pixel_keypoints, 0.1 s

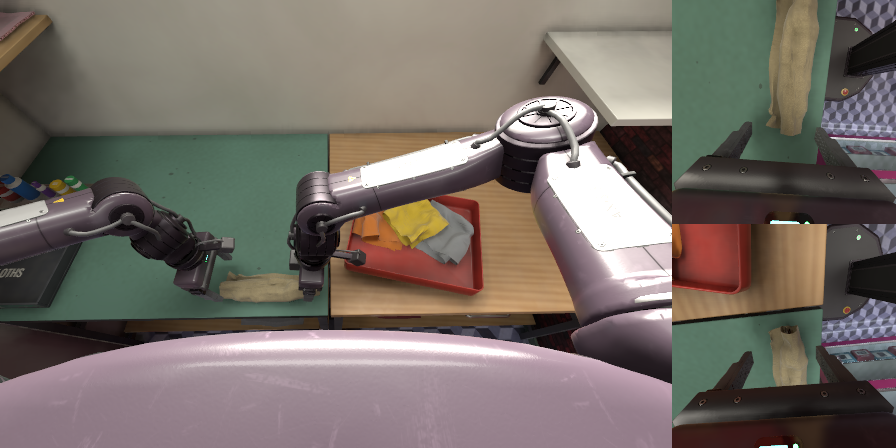R -63 123 632, -14 50 86, 0 87 -50, 89. L -268 123 632, 14 50 85, -1 86 -51, 90. Base. Head 0 60. Camera 682, 0 -50 -86

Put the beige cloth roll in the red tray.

R477553515 L358552518382616516392550514 B500500500 E501500
